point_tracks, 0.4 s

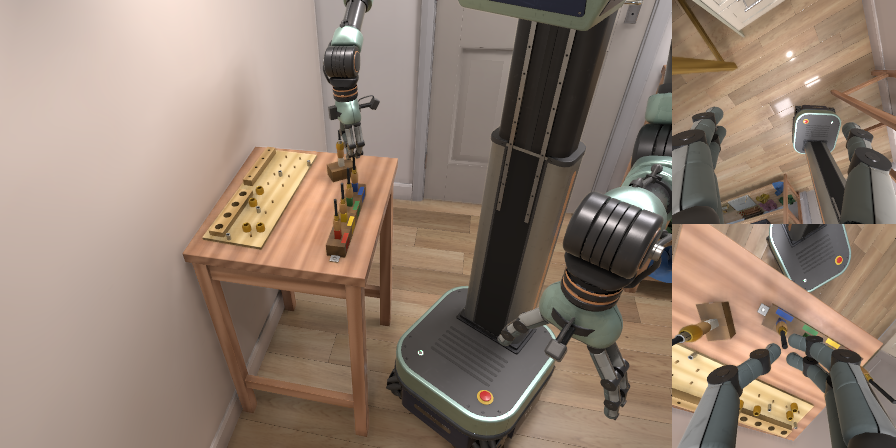R 40 -187 1286, 11 80 59, 33 53 -78, 6, tips 0 -12 146, 12 13 147, -12 10 146. L 291 188 651, 6 76 65, -72 -42 56, 126, tips 0 75 145, 12 -74 147, -12 -74 147. Base. Camera 850, -6 -76 -65
0: (346.0, 107.0, 1.216)
1: (348.5, 148.4, 1.297)
2: (352.2, 152.7, 1.276)
3: (0.000, -0.012, 0.146)
4: (0.012, 0.013, 0.147)
5: (-0.012, 0.010, 0.146)
10: (580.9, 307.1, 0.574)
11: (506.4, 336.4, 0.692)
12: (614.7, 401.1, 0.611)
13: (0.000, 0.075, 0.145)
14: (0.012, -0.074, 0.147)
15: (-0.012, -0.074, 0.147)
base: (0.000, 0.000, 0.000)

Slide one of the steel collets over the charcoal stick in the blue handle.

0: (327.4, 102.4, 1.198)
1: (331.1, 143.6, 1.283)
2: (334.2, 149.7, 1.255)
3: (0.000, -0.017, 0.146)
4: (0.012, 0.016, 0.147)
5: (-0.012, 0.015, 0.146)
10: (580.7, 307.0, 0.574)
11: (506.2, 336.3, 0.692)
12: (614.5, 401.0, 0.611)
